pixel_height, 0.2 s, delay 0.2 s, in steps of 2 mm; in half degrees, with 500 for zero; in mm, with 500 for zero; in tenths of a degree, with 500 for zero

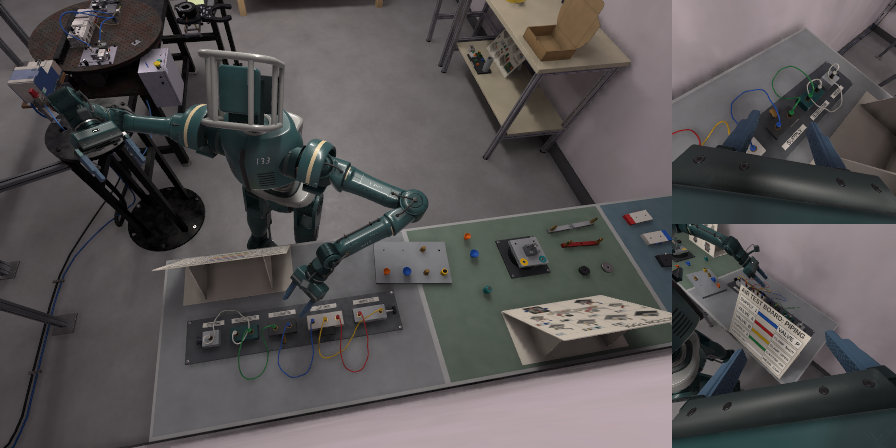R -582 738 580, 57 58 -59, -51 -32 -80, 110. L -104 1026 274, -50 70 -51, -71 1 71, 66. Base. Camera 2099, 2 88 48, 100 -3 0

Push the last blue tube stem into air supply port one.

R121166681 L292300562500500500504 B500500500
